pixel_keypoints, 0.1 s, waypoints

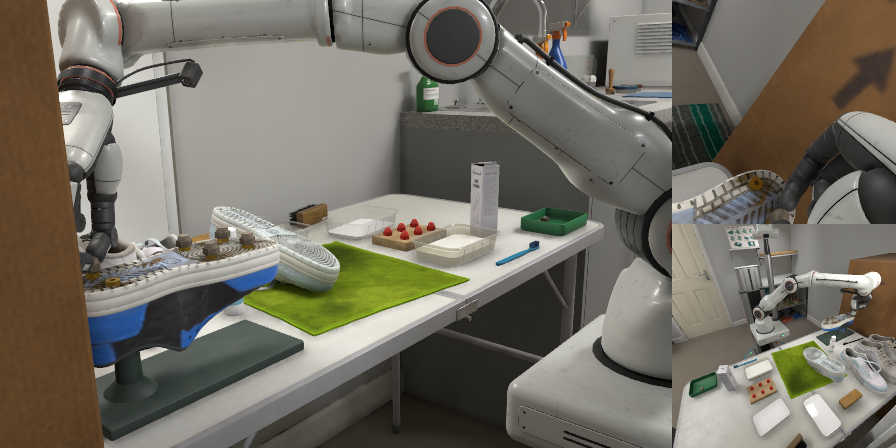R -268 48 710, 3 98 21, -12 21 -97, 2, tips 23 49 155, 26 81 157, 9 63 93, -14 59 83, -31 58 75. Base. Camera 1072, -3 -97 -24

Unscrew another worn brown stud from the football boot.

R242392501267553502240561503t500495500i499507500m500500504r500499504l500500502 B500501500
